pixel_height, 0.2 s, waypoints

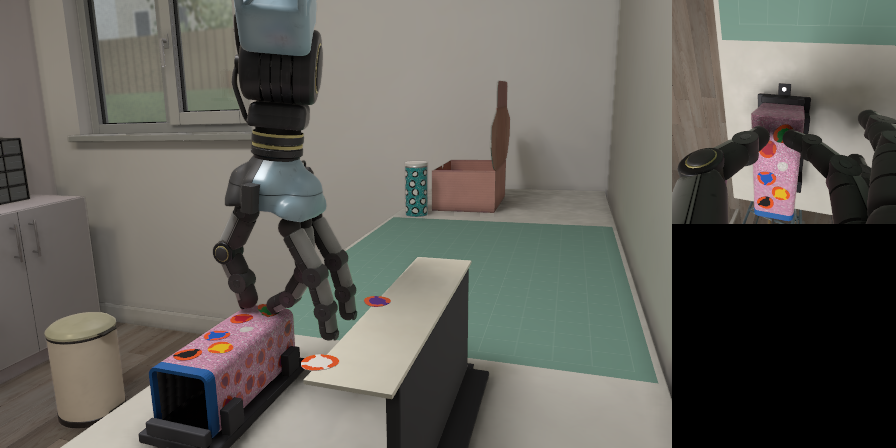R -92 235 664, -12 99 6, 92 13 -37, 15, tips 0 -30 177, 30 94 176, 0 8 176, -30 94 176. Camera 341, -1 22 98, 100 4 0

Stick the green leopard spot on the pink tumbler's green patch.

R267293108500500500508t500496499i500500500m500504503r500501500
